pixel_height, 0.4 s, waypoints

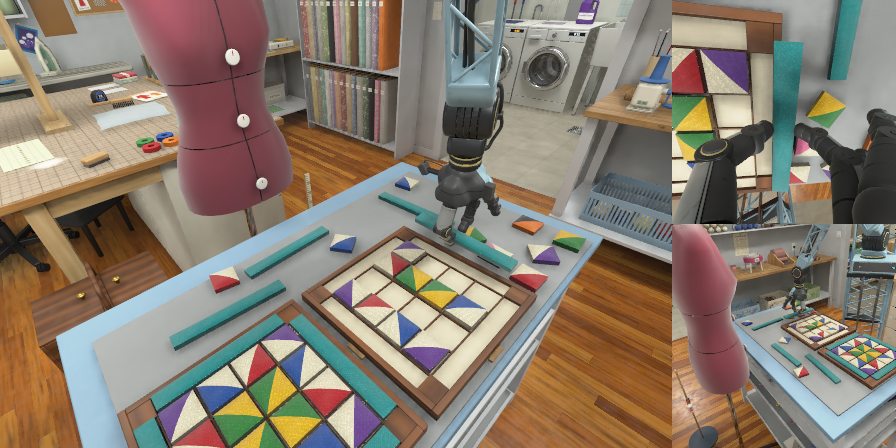R 250 479 618, 9 99 8, 74 -12 66, 26, tips 0 -26 176, 30 112 167, 0 23 178, -30 112 167. Base. Camera 563, -3 58 81, 100 5 0

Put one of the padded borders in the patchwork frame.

R450242074501500497485t500504499i500500500m500494499r500500500 B500500500
